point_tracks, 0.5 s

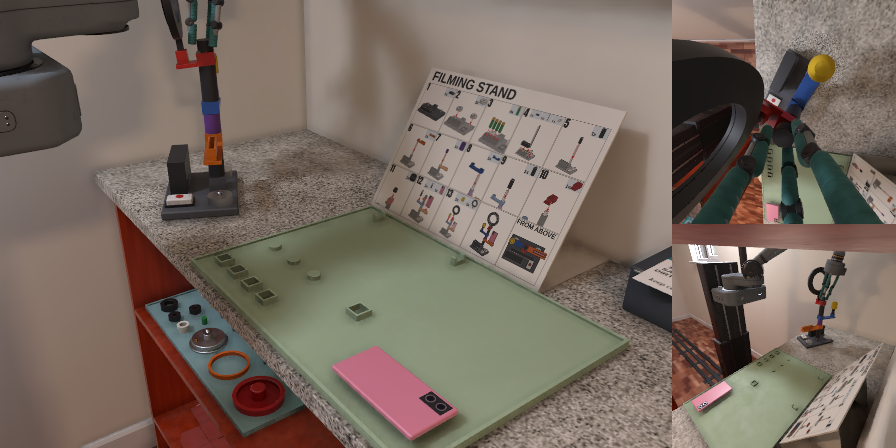R -250 -354 1171, -11 96 26, 17 -24 96, 31. Camera 1386, -1 -90 -43
0: (208.0, -29.1, 1.140)
1: (199.0, 37.0, 1.146)
2: (209.1, 38.4, 1.195)

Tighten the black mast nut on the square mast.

0: (212.2, -26.5, 1.133)
1: (195.8, 39.0, 1.155)
2: (213.7, 40.8, 1.189)
